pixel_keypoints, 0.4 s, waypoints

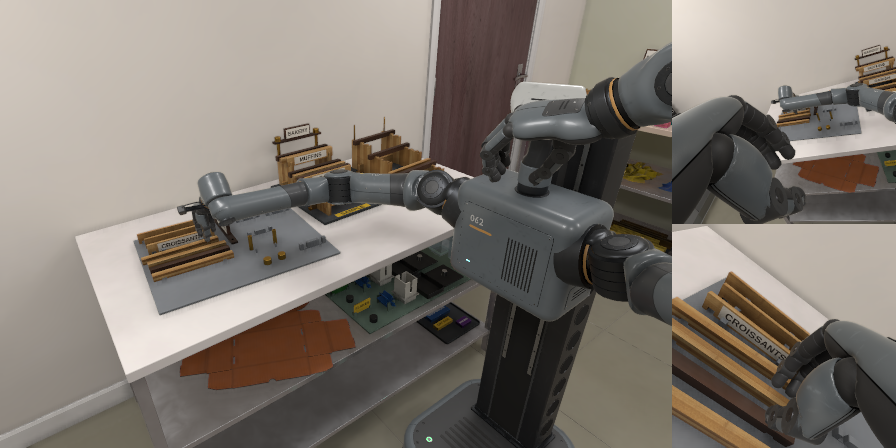R -384 29 1285, -3 85 53, -52 -47 71, 18, tips 16 30 123, 25 64 125, 6 64 124, -14 64 121. L 255 -77 606, -1 62 79, 84 44 -33, 29, tips 17 -24 123, 26 -70 125, 6 -70 124, -15 -70 121. Base. Camera 728, -3 -88 -48

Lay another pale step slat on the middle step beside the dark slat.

R353487463357540479354530472t500500500i500500500r500500500 L718306499698425501667406498t500500500i500501500r500500500 B500500500
